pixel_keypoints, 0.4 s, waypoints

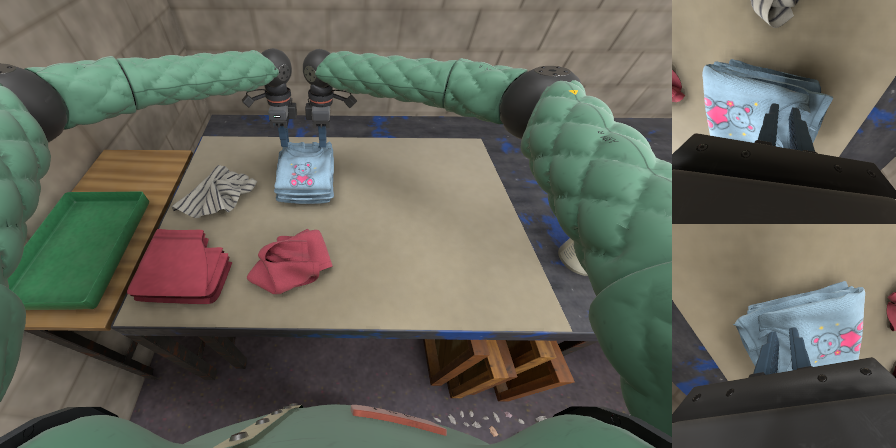R -40 -255 905, 0 68 73, -1 73 -68, 16. L -158 -257 905, 0 68 73, 1 -73 68, 16. Base. Head 0 52. Camera 1520, 0 -61 -79

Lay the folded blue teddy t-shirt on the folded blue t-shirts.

R484347536486392535486401545 L445347535451393534450400544 B500500500
